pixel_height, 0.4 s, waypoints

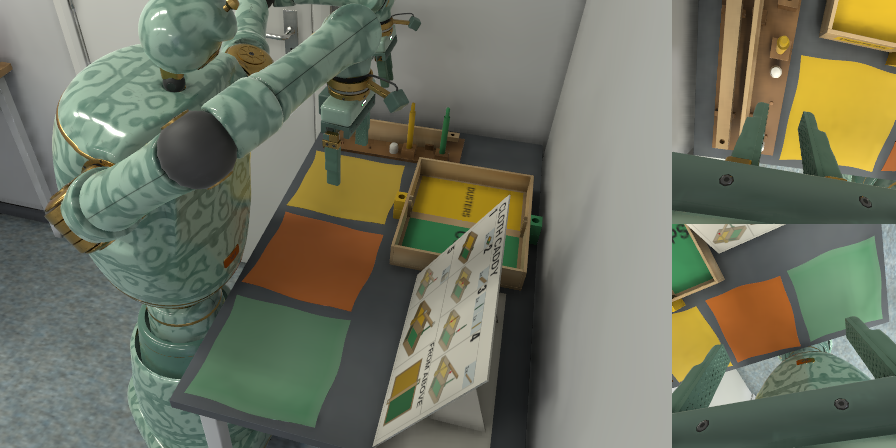R 20 573 813, 0 100 0, -40 0 -92, 110. L 128 739 1386, 18 98 -7, -32 -1 -95, 30. Base. Camera 971, 0 66 75, 100 0 0

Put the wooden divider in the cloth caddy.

R347156397500500500500 L387093162497495490500 B500500500
